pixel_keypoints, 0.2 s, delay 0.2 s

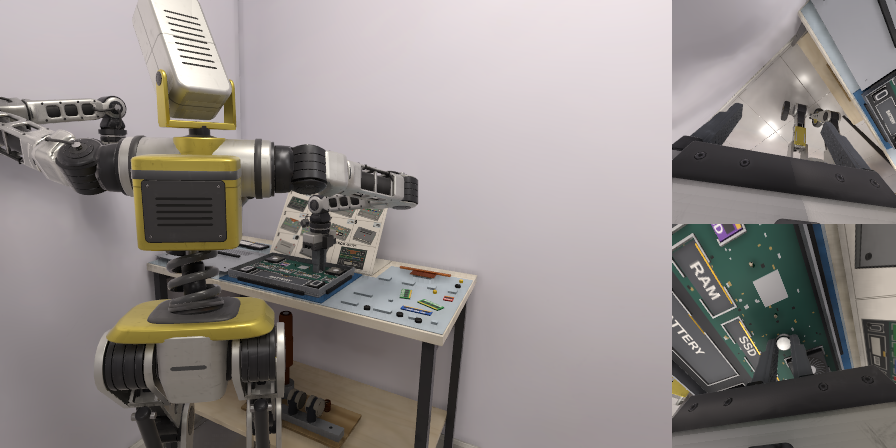R -55 141 1264, -3 98 21, 62 -15 77, 18. L -618 -112 1109, -3 98 20, 99 -1 15, 110. Base. Camera 427, 3 -98 -20

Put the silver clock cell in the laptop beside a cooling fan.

R483505498476562494488557503 L279375500 B500500500
